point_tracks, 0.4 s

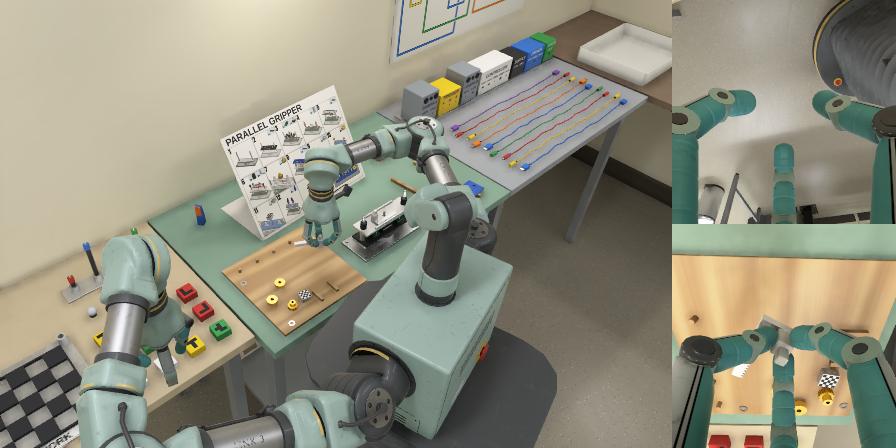R -40 41 1494, -3 74 67, 23 66 -72, 12, tips 0 -14 146, 12 7 146, -12 7 146. L -285 229 971, -2 74 67, 55 -55 63, 50, tips 0 33 147, 29 -16 147, -29 -17 146. Base. Camera 1130, 3 -74 -67
0: (320.0, 203.2, 1.413)
1: (318.1, 234.6, 1.505)
2: (320.7, 243.1, 1.482)
3: (0.000, -0.014, 0.146)
4: (0.012, 0.007, 0.146)
5: (-0.012, 0.007, 0.146)
10: (150.8, 315.0, 0.890)
11: (179.3, 345.9, 0.993)
12: (148.6, 375.5, 0.949)
13: (0.000, 0.033, 0.147)
14: (0.029, -0.016, 0.147)
15: (-0.029, -0.017, 0.146)
base: (0.000, 0.000, 0.000)

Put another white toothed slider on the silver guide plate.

0: (355.0, 164.0, 1.464)
1: (350.7, 198.3, 1.551)
2: (354.4, 202.6, 1.538)
3: (0.000, -0.006, 0.141)
4: (0.000, 0.000, 0.139)
5: (0.000, 0.001, 0.139)
10: (151.3, 314.6, 0.890)
11: (179.8, 345.6, 0.993)
12: (149.0, 375.3, 0.949)
